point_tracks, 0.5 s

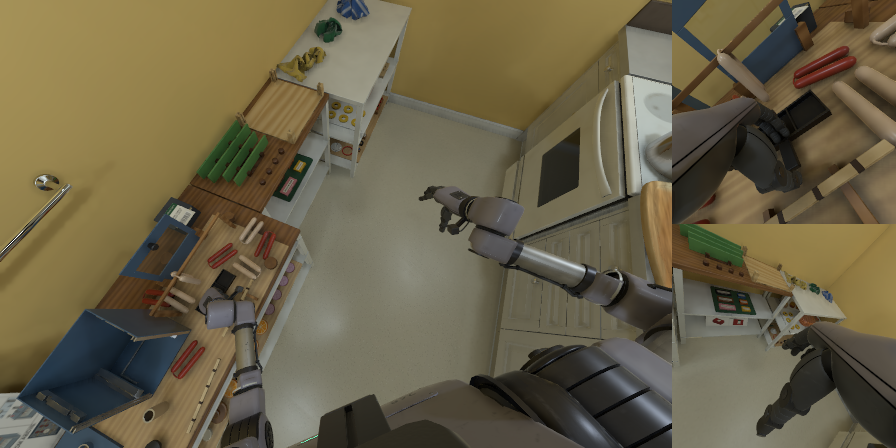R 306 -36 706, 0 36 93, -33 -88 34, 96, tips 15 -12 123, 26 105 124, 5 106 125, -16 106 122, -40 102 103. L -422 284 859, 3 38 92, 90 40 -19, 53, tips 15 -13 124, 24 -81 125, 5 -81 125, -11 -40 66, -27 -37 60. Base. Camera 935, 0 -36 -93
0: (450.4, 193.0, 0.594)
1: (441.3, 227.9, 0.686)
2: (423.5, 196.1, 0.725)
3: (0.015, -0.012, 0.123)
4: (0.026, 0.105, 0.124)
5: (0.005, 0.106, 0.125)
6: (-0.016, 0.106, 0.122)
7: (-0.040, 0.102, 0.103)
10: (207.6, 294.4, 0.748)
11: (232.6, 301.5, 0.852)
12: (217.3, 292.7, 0.866)
13: (0.015, -0.013, 0.124)
14: (0.024, -0.081, 0.125)
15: (0.005, -0.081, 0.125)
16: (-0.011, -0.040, 0.066)
17: (-0.027, -0.037, 0.060)
base: (0.000, 0.000, 0.000)

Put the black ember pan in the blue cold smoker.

0: (450.4, 193.0, 0.594)
1: (441.2, 227.9, 0.686)
2: (423.5, 196.1, 0.725)
10: (208.8, 295.2, 0.749)
11: (232.7, 301.7, 0.855)
12: (217.5, 292.9, 0.866)
13: (0.015, -0.014, 0.124)
14: (0.024, -0.080, 0.125)
15: (0.005, -0.079, 0.125)
